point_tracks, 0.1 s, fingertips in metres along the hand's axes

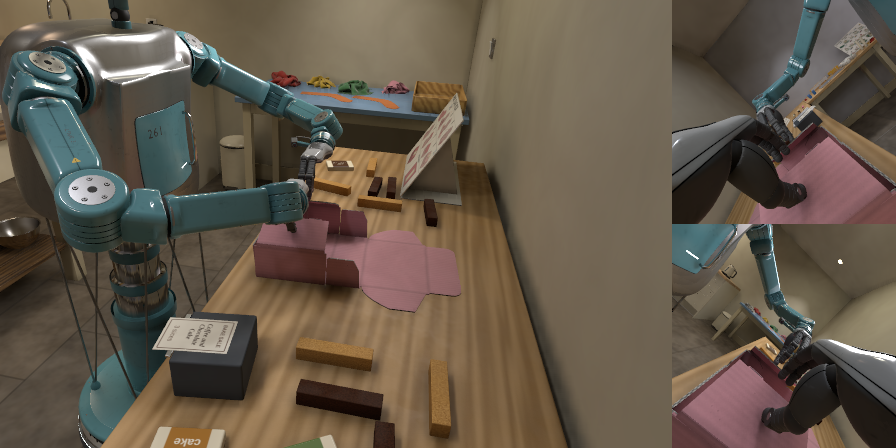R -87 -16 990, 2 55 83, 14 -83 54, 45, tips 16 18 124, 21 78 125, 4 79 125. L -71 -74 1104, -11 99 -4, 9 5 99, 45, tips 16 -19 125, 21 -79 125, 4 -78 126. Base. Camera 576, 5 -89 -46
0: (288.9, 181.1, 0.890)
1: (292.0, 228.2, 0.972)
2: (297.6, 203.8, 1.008)
3 thumb: (0.016, 0.018, 0.124)
4 index: (0.021, 0.078, 0.125)
5 middle: (0.004, 0.079, 0.125)
10: (311.5, 143.7, 1.109)
11: (307.9, 194.0, 1.136)
12: (303.7, 190.8, 1.072)
13 thumb: (0.016, -0.019, 0.125)
14 index: (0.021, -0.079, 0.125)
15 middle: (0.004, -0.078, 0.126)
base: (0.000, 0.000, 0.000)

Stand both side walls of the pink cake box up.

0: (289.3, 180.1, 0.894)
1: (292.5, 227.0, 0.977)
2: (298.2, 202.3, 1.012)
4 index: (0.021, 0.079, 0.126)
5 middle: (0.004, 0.078, 0.125)
10: (311.1, 144.4, 1.106)
11: (307.5, 194.8, 1.133)
12: (303.2, 191.5, 1.068)
13 thumb: (0.015, -0.018, 0.124)
15 middle: (0.004, -0.079, 0.125)
